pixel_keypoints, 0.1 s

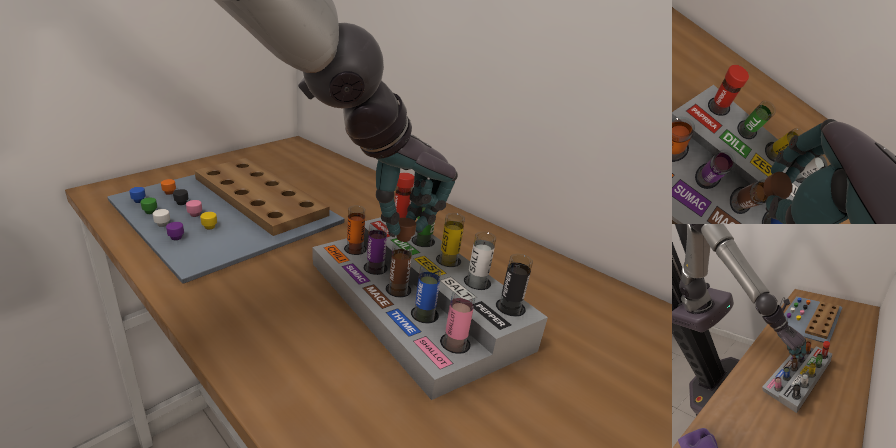R 89 -2 622, -2 88 48, 83 -25 49, 18, tips 14 29 124, 23 63 126, 5 63 125, -10 43 56, -22 42 51. Base. Camera 435, 2 -88 -48

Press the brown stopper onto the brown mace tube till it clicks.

R575365503560502508574494496t505533486i497479491m500485493r500500500l500500500 B500500500
